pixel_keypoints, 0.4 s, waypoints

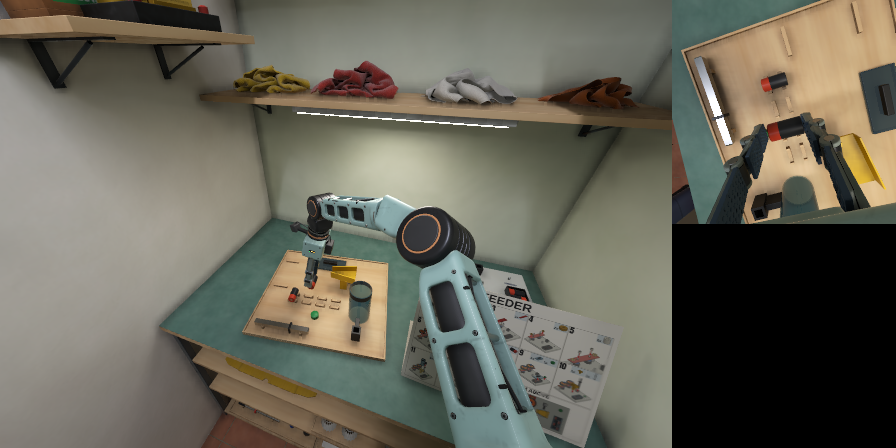R -83 173 835, -17 79 59, 23 -55 80, 49. Base. Camera 755, 0 -83 -56

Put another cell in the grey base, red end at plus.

R522515433509564452518548440 B500500500
